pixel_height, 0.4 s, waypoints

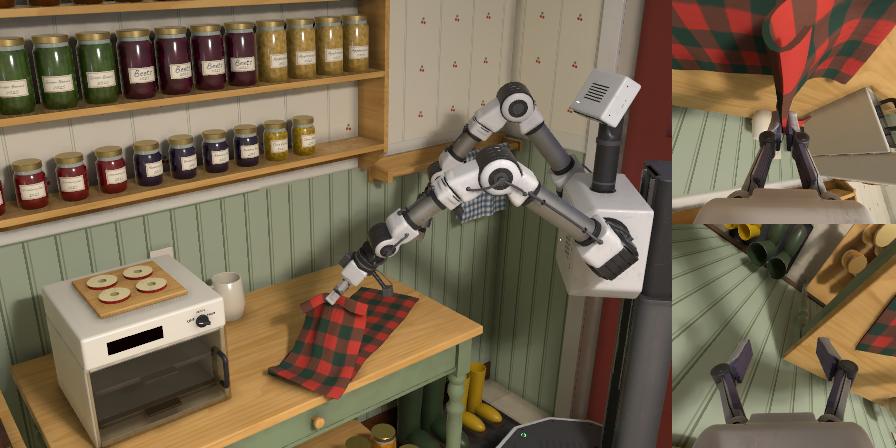R 273 823 2070, -17 96 24, -36 17 -92, 81. L -18 802 1571, -57 79 20, -39 -5 -92, 5. Camera 971, -1 36 93, 100 1 0

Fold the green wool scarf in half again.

R422231148 L349284155515503494495
